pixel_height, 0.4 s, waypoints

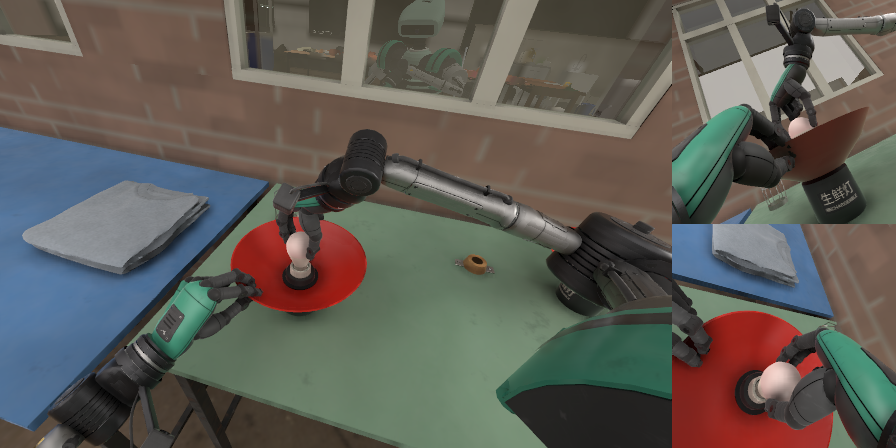R -35 329 373, 0 100 -1, -68 1 74, 44, tips 16 18 124, 24 76 125, 6 78 125, -9 40 58, -21 40 53. L -108 372 292, 60 38 70, -18 92 -35, 0, tips 15 -43 123, 24 -51 125, 6 -54 124, -10 -43 56, -22 -42 51. Base. Head -32 28. Camera 488, 5 59 80, 100 -9 0

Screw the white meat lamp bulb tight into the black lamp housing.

R300244158502568499485t501530492i498482496m500482495r499501499l500501499 L249292116501500500500t508464478i492526485m498522484r500500500l500500500 B500500500 E500500
